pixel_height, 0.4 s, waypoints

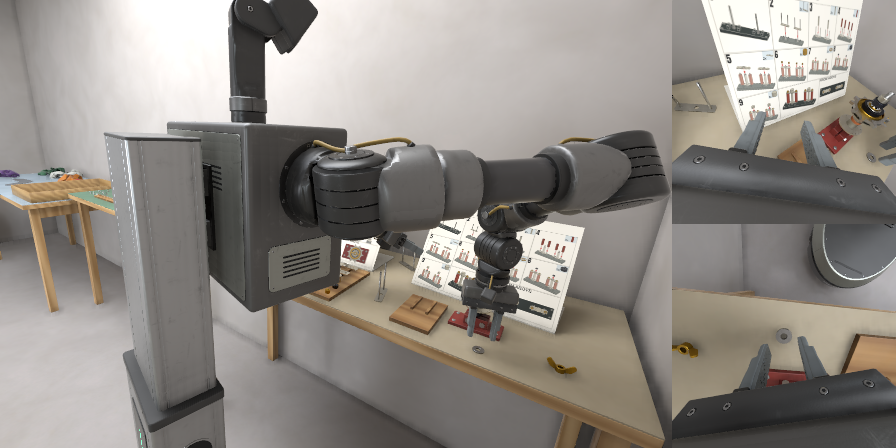R 363 438 676, 0 100 0, -96 0 27, 38. L 254 327 944, 85 49 19, 21 0 -98, 50. Base. Camera 488, 1 27 96, 100 -5 0

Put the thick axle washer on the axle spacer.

R478345012500501500500 L413247161 B500500500
